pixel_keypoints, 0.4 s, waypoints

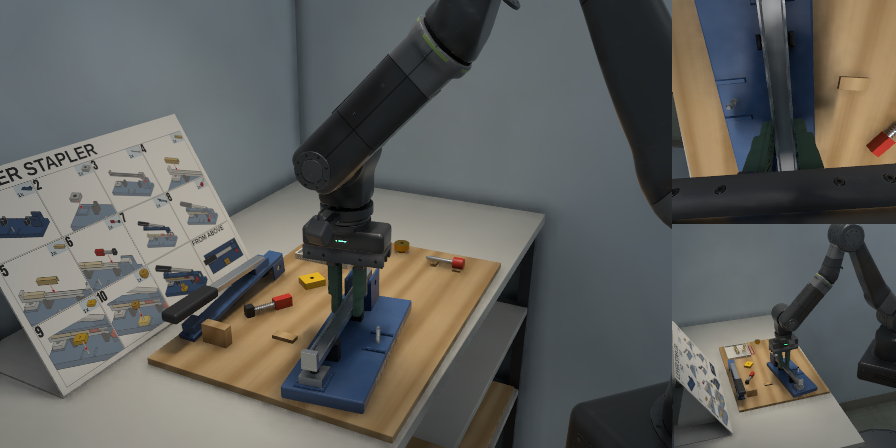R 16 112 903, 1 92 38, -95 -11 30, 20. Base. Camera 1349, -1 -93 -38

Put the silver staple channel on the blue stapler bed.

R510502501521623503501618499 B501500500
